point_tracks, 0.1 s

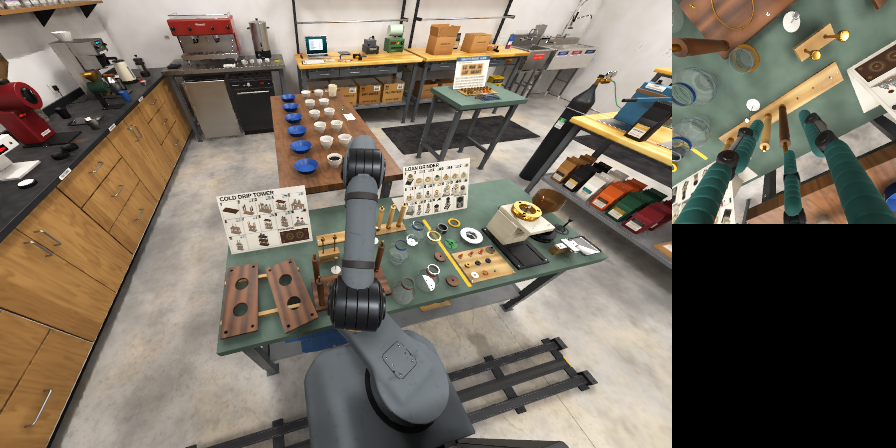R 85 -73 964, 2 54 84, -93 32 -18, 56. Base. Camera 952, 0 -68 -73
0: (356.5, 187.2, 0.863)
1: (362.8, 203.3, 0.971)
2: (346.7, 208.7, 0.957)
base: (0.000, 0.000, 0.000)

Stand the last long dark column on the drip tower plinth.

0: (361.0, 182.7, 0.897)
1: (365.8, 197.1, 1.010)
2: (351.2, 203.6, 0.993)
